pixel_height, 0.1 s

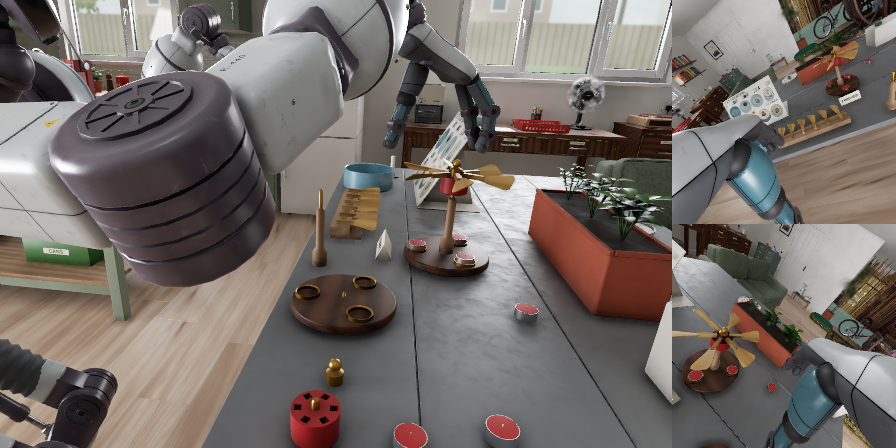R 161 101 692, 0 100 0, 99 0 12, 119, tips 21 -14 152, 34 129 154, 9 130 155. L -245 117 1260, 0 100 0, -99 0 -12, 119, tips 21 14 152, 33 -129 154, 9 -130 154. Base. Camera 406, 1 34 94, 100 -3 0

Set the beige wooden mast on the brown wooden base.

R424141298500487500500t500502501i500495501m500497500 Lt500500500i500500500m500500500 B500500500
